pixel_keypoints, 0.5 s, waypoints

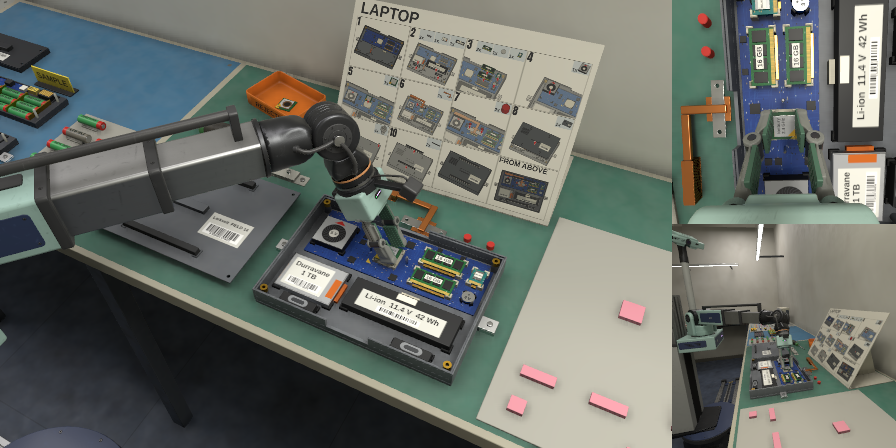R 89 36 1021, 42 74 52, -48 67 -57, 26. Base. Camera 820, -6 -67 -74

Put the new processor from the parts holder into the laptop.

R524451504560523502549549505 B500500500
